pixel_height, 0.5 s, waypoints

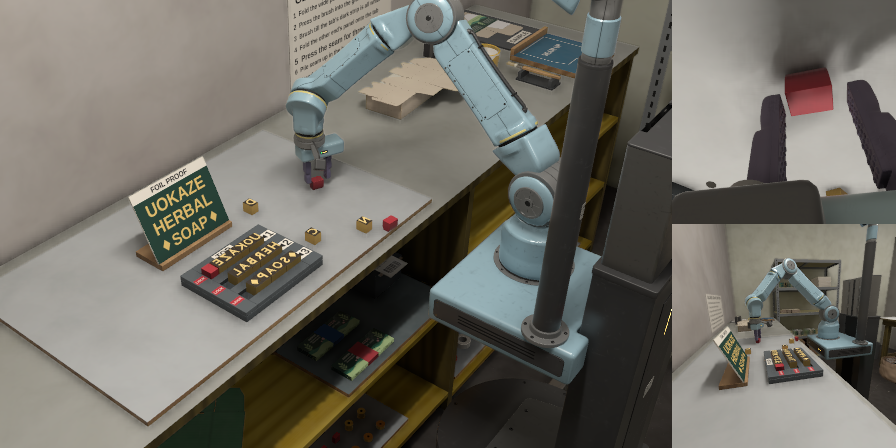R -60 1020 1640, 0 100 0, 88 0 47, 37. Camera 1064, 0 57 82, 100 0 0

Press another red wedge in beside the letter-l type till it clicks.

R309179036500500500463
